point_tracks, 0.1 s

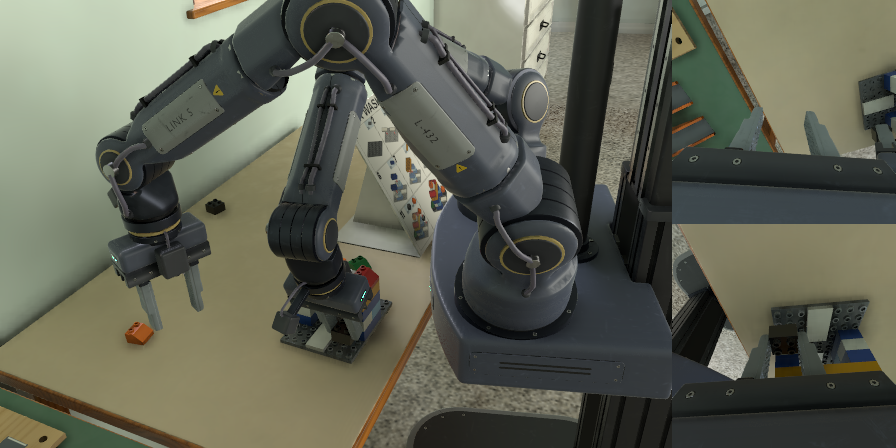R 11 154 906, 23 65 73, -89 -17 43, 30. L -212 114 804, 7 87 49, 79 -35 51, 48. Base. Camera 639, -7 -87 -49
0: (322.6, 279.8, 0.819)
1: (357.6, 330.4, 0.895)
2: (327.6, 322.1, 0.917)
10: (155.4, 230.9, 0.745)
11: (198.2, 298.2, 0.821)
12: (150.7, 320.0, 0.787)
base: (0.000, 0.000, 0.000)

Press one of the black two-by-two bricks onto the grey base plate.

0: (322.9, 288.9, 0.827)
1: (348.2, 336.0, 0.909)
2: (336.3, 332.6, 0.918)
10: (155.4, 231.1, 0.745)
11: (198.2, 298.4, 0.821)
12: (150.7, 320.2, 0.786)
